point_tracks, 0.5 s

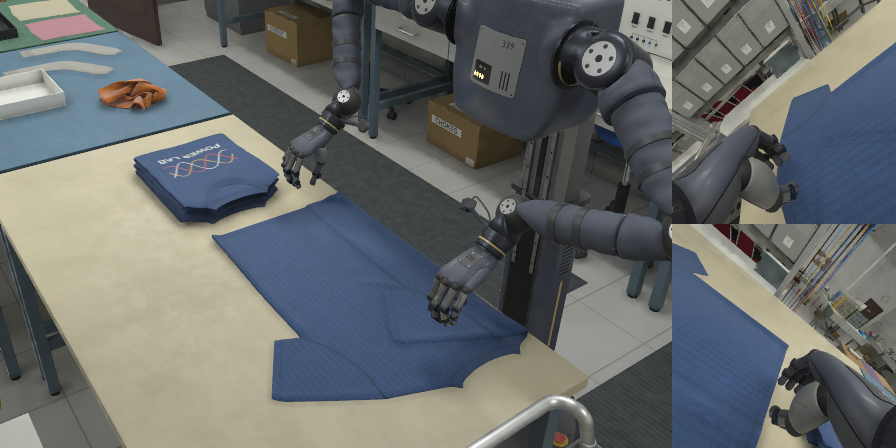R -76 -104 1817, -13 88 45, -82 16 -55, 30, tips 15 24 124, 21 69 125, 4 70 125, -12 69 121, -28 71 109. L 209 164 1396, -13 88 46, 82 -16 55, 30, tips 15 -24 124, 21 -69 125, 4 -70 125, -13 -70 122, -28 -72 109. Base. Camera 1783, 0 -84 -54
0: (309.8, 134.9, 1.762)
1: (312.6, 179.3, 1.830)
2: (295.4, 181.9, 1.803)
3: (0.015, 0.024, 0.124)
4: (0.021, 0.069, 0.125)
5: (0.004, 0.070, 0.125)
6: (-0.012, 0.069, 0.121)
7: (-0.028, 0.071, 0.109)
10: (459.2, 255.0, 1.341)
11: (455.5, 306.7, 1.409)
12: (435.9, 312.6, 1.382)
13: (0.015, -0.024, 0.124)
14: (0.021, -0.069, 0.125)
15: (0.004, -0.070, 0.125)
16: (-0.013, -0.070, 0.122)
17: (-0.028, -0.072, 0.109)
base: (0.000, 0.000, 0.000)

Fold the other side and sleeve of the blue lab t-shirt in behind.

0: (278.1, 143.7, 1.720)
1: (285.1, 187.5, 1.792)
2: (267.0, 191.7, 1.766)
7: (-0.028, 0.072, 0.109)
10: (402.3, 268.4, 1.303)
11: (404.4, 319.1, 1.375)
12: (383.0, 326.9, 1.349)
15: (0.005, -0.070, 0.125)
